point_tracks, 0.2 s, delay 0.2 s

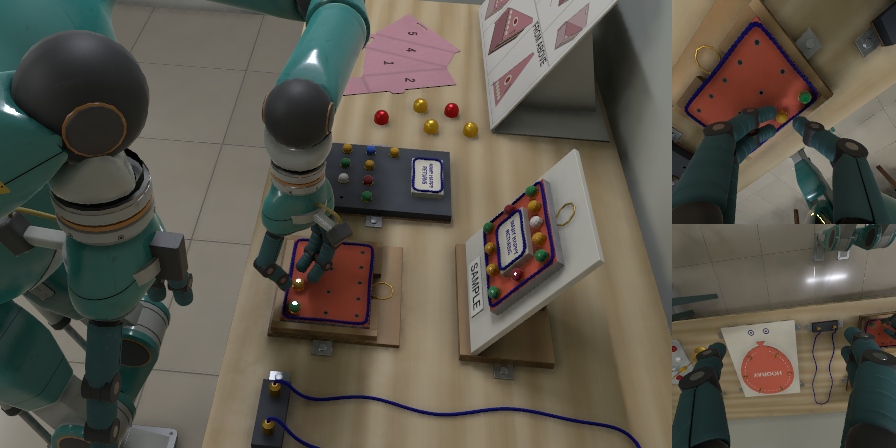R -148 102 590, -3 73 68, 15 -67 73, 126, tips 0 -75 146, 12 74 147, -12 74 147. L -48 60 960, -4 74 67, -78 40 -49, 17, tips 0 18 145, 12 -16 147, -12 -16 147. Base. Camera 744, 3 -73 -68
0: (113.7, 244.6, 0.508)
1: (103.1, 442.7, 0.536)
2: (168.4, 288.1, 0.643)
3: (0.000, -0.075, 0.146)
4: (0.012, 0.074, 0.147)
5: (-0.012, 0.074, 0.147)
10: (296.8, 197.2, 0.880)
11: (283.9, 278.4, 0.951)
12: (308.3, 265.3, 0.970)
13: (0.000, 0.018, 0.145)
14: (0.012, -0.016, 0.147)
15: (-0.012, -0.016, 0.147)
base: (0.000, 0.000, 0.000)

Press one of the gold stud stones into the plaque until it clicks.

0: (113.9, 244.3, 0.509)
1: (103.3, 442.4, 0.536)
2: (168.5, 287.8, 0.643)
10: (322.1, 191.4, 0.903)
11: (298.1, 274.1, 0.965)
12: (320.9, 264.2, 0.986)
13: (0.000, 0.018, 0.146)
15: (-0.012, -0.017, 0.147)
